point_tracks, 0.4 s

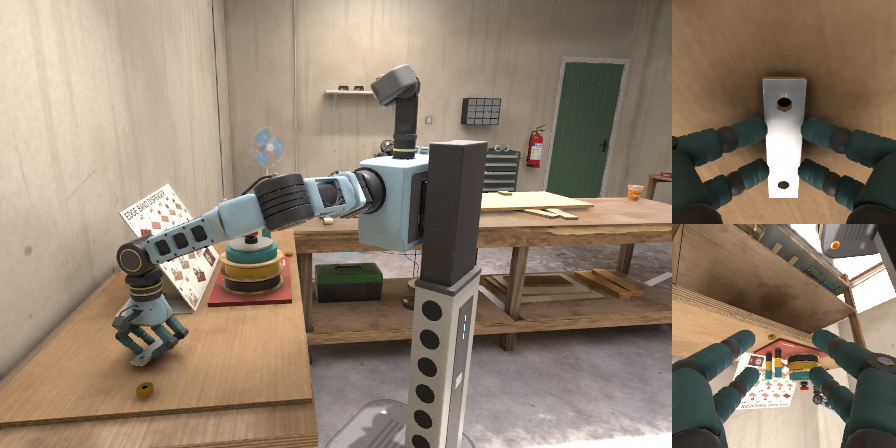R 120 -125 1624, -47 84 -28, 73 18 -66, 46, tips 19 -31 131, 19 31 131, -19 30 131, -19 -31 131. L -380 272 839, -1 97 26, -98 -7 20, 21, tips 19 19 108, 19 -19 108, -19 -19 108, -19 19 108. Base. Camera 1322, 2 -97 -26
0: (377.6, 168.3, 1.658)
1: (358.4, 191.1, 1.646)
2: (371.0, 193.2, 1.602)
3: (0.019, -0.031, 0.131)
4: (0.019, 0.031, 0.131)
5: (-0.019, 0.030, 0.131)
6: (-0.019, -0.031, 0.131)
10: (146.9, 300.9, 0.808)
11: (144.3, 352.3, 0.843)
12: (162.0, 354.8, 0.835)
13: (0.019, 0.019, 0.108)
14: (0.019, -0.019, 0.108)
15: (-0.019, -0.019, 0.108)
16: (-0.019, 0.019, 0.108)
base: (0.000, 0.000, 0.000)

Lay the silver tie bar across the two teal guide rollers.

0: (377.7, 168.4, 1.658)
1: (358.5, 191.1, 1.646)
2: (371.1, 193.2, 1.602)
5: (-0.019, 0.030, 0.130)
10: (162.9, 268.1, 0.840)
11: (162.8, 319.2, 0.874)
12: (173.9, 320.7, 0.868)
13: (0.019, 0.017, 0.107)
14: (0.019, -0.014, 0.106)
15: (-0.019, -0.014, 0.106)
16: (-0.019, 0.015, 0.106)
